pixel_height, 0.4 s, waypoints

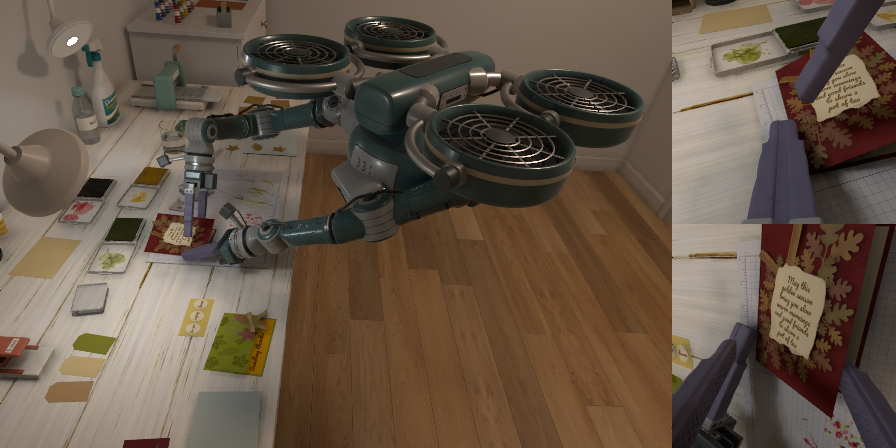R -283 718 915, -4 87 -49, 7 50 86, 80. L -284 742 852, -87 45 20, 22 1 97, 0. Camera 760, 4 60 80, 100 -7 0

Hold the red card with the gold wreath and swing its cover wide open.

R193230040500500500500 L188254016500500500501
